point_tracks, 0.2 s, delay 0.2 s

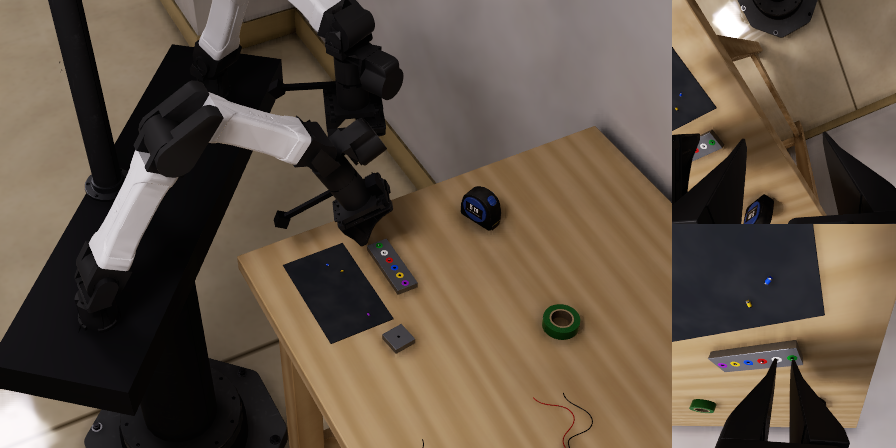R 44 24 1988, 51 58 64, -7 -71 70, 14. L -8 -150 2028, 6 69 72, -8 -71 70, 75. Camera 1497, -3 -69 -72
0: (324.9, 196.8, 1.912)
1: (360.6, 243.7, 1.977)
2: (358.9, 229.9, 2.000)
10: (326.1, 88.5, 1.942)
11: (328.8, 123.2, 2.061)
12: (332.8, 157.8, 1.995)

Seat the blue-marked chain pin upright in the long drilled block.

0: (326.5, 191.7, 1.908)
1: (349.7, 246.1, 1.973)
2: (352.2, 232.2, 1.996)
10: (326.2, 88.5, 1.942)
11: (328.9, 123.2, 2.061)
12: (332.8, 157.8, 1.995)
